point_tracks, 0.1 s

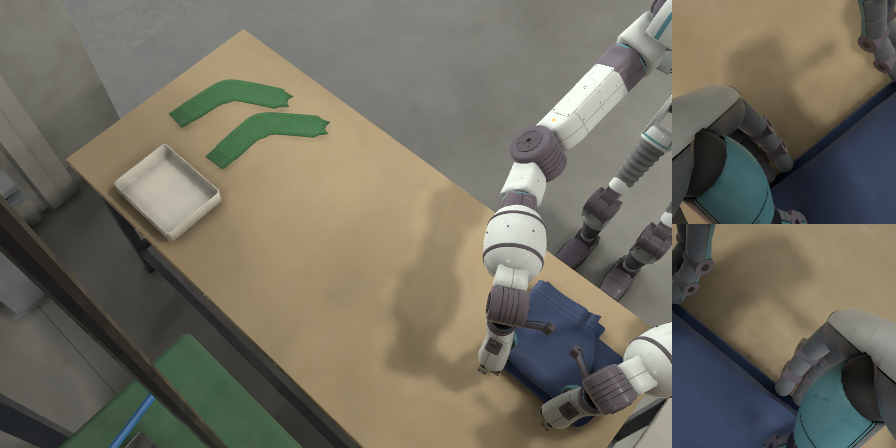R 424 320 1659, 36 11 93, -47 88 7, 43, tips 21 27 153, 30 90 154, 6 91 155. L 553 434 1595, 36 12 93, 72 -67 -19, 41, tips 21 -28 153, 30 -90 155, 6 -88 154. Base. Camera 1677, -2 -48 -88
0: (495.8, 352.2, 1.547)
1: (507.9, 338.3, 1.656)
2: (496.0, 359.7, 1.661)
3: (0.021, 0.027, 0.153)
4: (0.030, 0.090, 0.154)
5: (0.006, 0.091, 0.155)
10: (559.8, 407.7, 1.484)
11: (571.5, 392.9, 1.589)
12: (552.0, 408.4, 1.601)
13: (0.021, -0.028, 0.153)
14: (0.030, -0.090, 0.155)
15: (0.006, -0.088, 0.154)
base: (0.000, 0.000, 0.000)

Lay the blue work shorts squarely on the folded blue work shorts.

0: (494.7, 354.0, 1.546)
1: (507.0, 339.6, 1.655)
2: (494.8, 361.5, 1.660)
3: (0.021, 0.028, 0.153)
4: (0.030, 0.090, 0.155)
5: (0.005, 0.092, 0.156)
10: (558.3, 408.9, 1.481)
11: (570.0, 394.1, 1.587)
12: (550.5, 409.5, 1.598)
14: (0.030, -0.089, 0.155)
15: (0.006, -0.088, 0.155)
